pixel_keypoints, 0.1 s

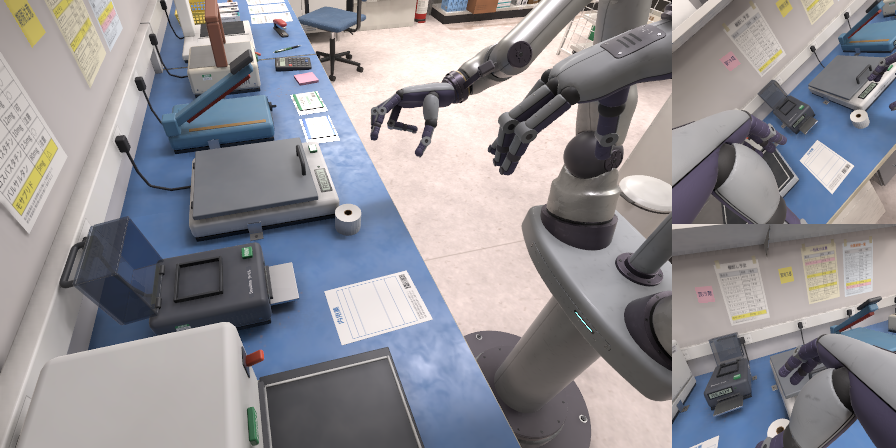R 125 -168 741, -39 92 -1, -92 -39 11, 80, tips 17 4 137, 27 99 138, 6 100 138, -11 31 88. L 263 -90 446, 1 70 72, 100 0 -1, 106, tips 17 12 136, 28 -115 137, 5 -116 138, -18 -116 134. Camera 1474, -1 -70 -72

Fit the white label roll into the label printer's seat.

R583317517576410508532375524t500500500i500500500m500500500r500500500 L764235500
